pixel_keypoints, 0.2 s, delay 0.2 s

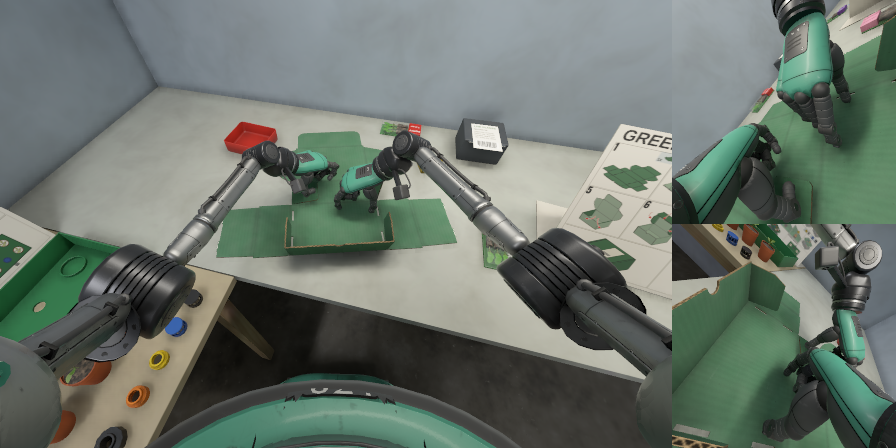R 48 -43 710, 0 56 83, -99 -9 6, 47, tips 16 3 124, 14 86 125, 6 44 73, -10 40 65, -21 39 58. L -39 -104 755, 15 47 87, -77 61 -19, 27, tips 17 -17 106, 16 -76 108, 6 -43 74, -10 -40 66, -22 -39 60. Base. Head 1 51. Camera 569, 0 -58 -81

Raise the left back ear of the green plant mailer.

R521432518532481514503478515t499501500i500504500m500500500r500500500l500500500 L461368435464430439480413447t499500500i500499500m500500500r500500499l500500500
